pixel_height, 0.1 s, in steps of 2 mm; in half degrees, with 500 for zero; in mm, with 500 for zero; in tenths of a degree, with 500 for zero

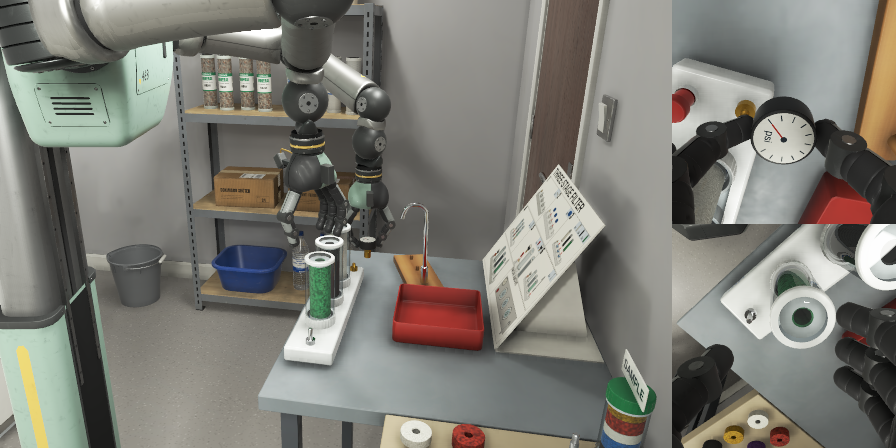R -42 354 926, 4 100 3, 71 -4 70, 65, tips 0 -42 145, 23 40 147, 0 40 146, -23 40 147. L 76 479 1194, 1 100 0, 100 -1 1, 33, tips 0 26 144, 23 -77 145, 0 -25 146, -23 -79 145. Base. Camera 1429, 0 34 94, 100 0 0

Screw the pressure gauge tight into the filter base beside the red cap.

R311231537500500500499t500500500i500501500m500500500r500500500 L354242475500508500485t500479492i500500500m500532487r500500500 B500500500
